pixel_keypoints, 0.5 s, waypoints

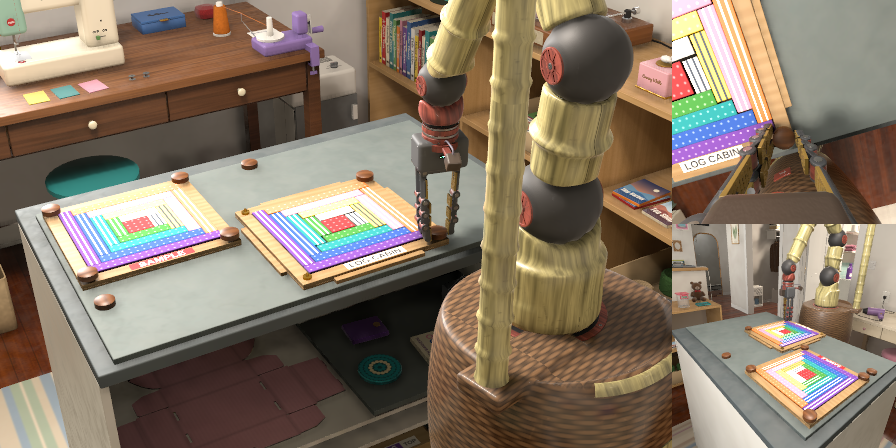R 186 1 1733, 3 87 50, 97 -14 18, 35. Base. Camera 920, -3 -87 -50

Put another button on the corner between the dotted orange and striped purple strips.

R599399497581490497615483498 B500500500
